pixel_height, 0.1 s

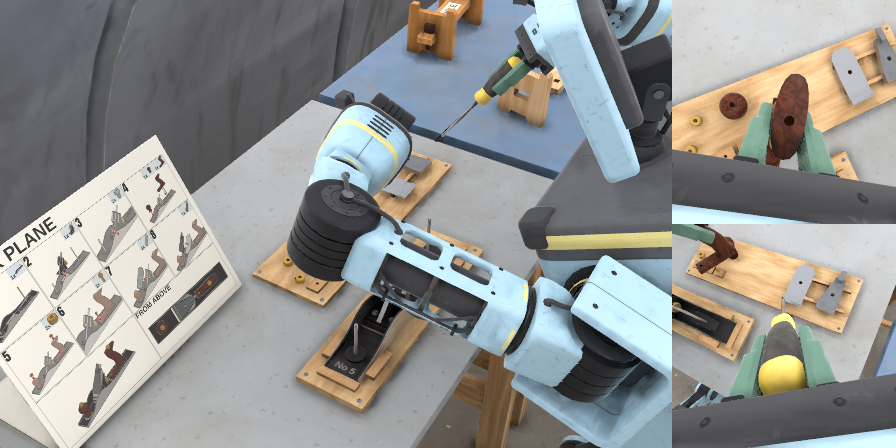R 291 763 1338, -65 76 -4, -5 1 100, 29. L 28 861 1199, -22 82 53, 92 0 38, 24. Base. Camera 1025, 0 63 78, 100 0 0

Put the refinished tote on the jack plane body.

R498081263500500500471 L363171182500534499476 B500500500
